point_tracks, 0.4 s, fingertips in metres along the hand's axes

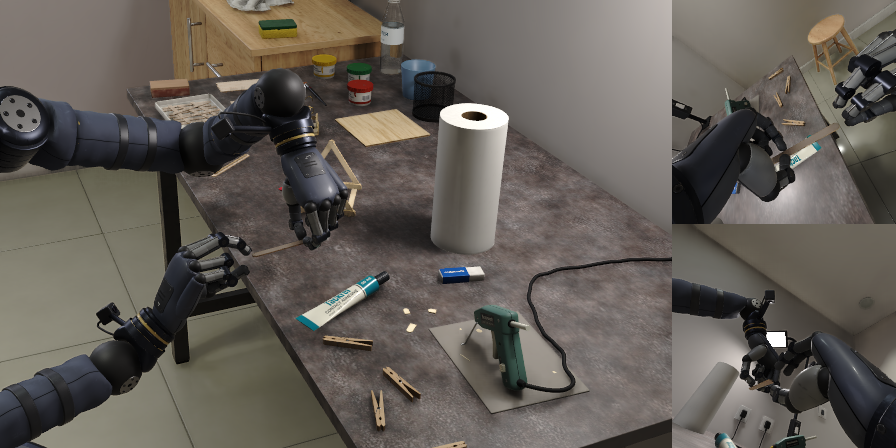R -135 50 1302, 86 -23 46, 2 -88 -48, 21, tips 15 28 124, 24 65 125, 6 65 125, -10 40 66, -21 39 60. L -42 30 1351, -1 88 48, -51 -42 75, 0, tips 17 -35 107, 19 -55 108, 6 -45 64, -10 -42 58, -21 -41 52. Camera 789, 2 -87 -49
0: (157.0, 281.3, 1.247)
1: (238.7, 271.6, 1.311)
2: (237.9, 246.2, 1.292)
3 thumb: (0.015, 0.028, 0.124)
4 index: (0.024, 0.065, 0.125)
5 middle: (0.006, 0.065, 0.125)
6 ring: (-0.010, 0.040, 0.066)
7 little: (-0.021, 0.039, 0.060)
10: (305.8, 169.0, 1.294)
11: (302.6, 240.8, 1.359)
12: (309.5, 247.0, 1.344)
13 thumb: (0.017, -0.035, 0.107)
14 index: (0.019, -0.055, 0.108)
15 middle: (0.006, -0.045, 0.064)
16 ring: (-0.010, -0.042, 0.058)
17 little: (-0.021, -0.041, 0.052)

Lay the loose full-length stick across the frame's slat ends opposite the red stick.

0: (169.0, 274.9, 1.260)
1: (249.2, 262.2, 1.322)
2: (248.8, 243.9, 1.307)
3 thumb: (0.015, 0.034, 0.124)
4 index: (0.024, 0.058, 0.125)
5 middle: (0.006, 0.057, 0.125)
10: (305.8, 168.9, 1.294)
11: (302.7, 240.8, 1.359)
12: (309.4, 246.8, 1.344)
13 thumb: (0.018, -0.038, 0.105)
14 index: (0.019, -0.051, 0.106)
15 middle: (0.006, -0.045, 0.065)
16 ring: (-0.010, -0.041, 0.058)
